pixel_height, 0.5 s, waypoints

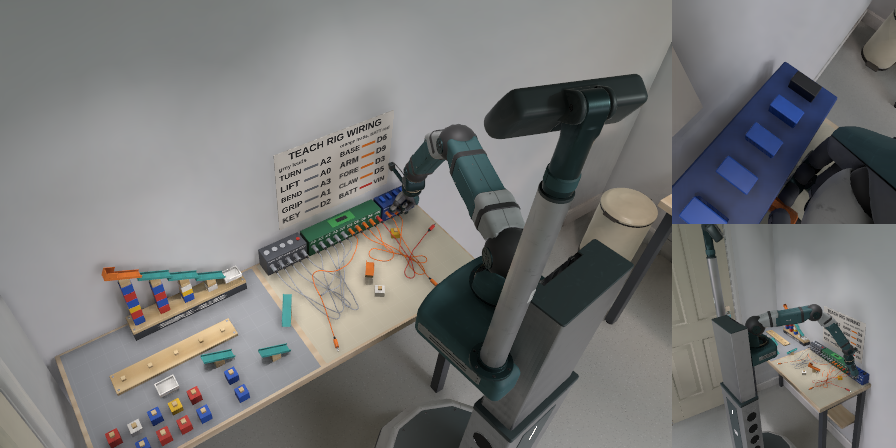R 221 1415 1435, -56 81 -14, 68 55 48, 0, tips 18 36 106, 19 56 108, 7 45 63. Base. Camera 1449, 1 71 70, 100 -1 0

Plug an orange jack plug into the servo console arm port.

R394213035500500500500t500502499i500498499m500500500 B500500500
